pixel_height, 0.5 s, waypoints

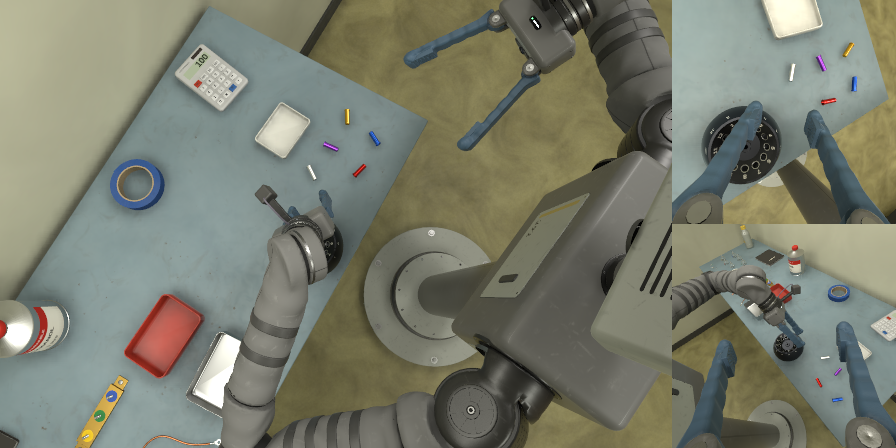R 138 588 261, -75 50 -43, -47 5 88, 124. L -55 895 174, 2 88 48, 87 -25 42, 54. Camera 1021, 0 99 16, 100 0 0

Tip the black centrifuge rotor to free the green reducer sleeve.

R439099433500500500500 L324215092436468520500
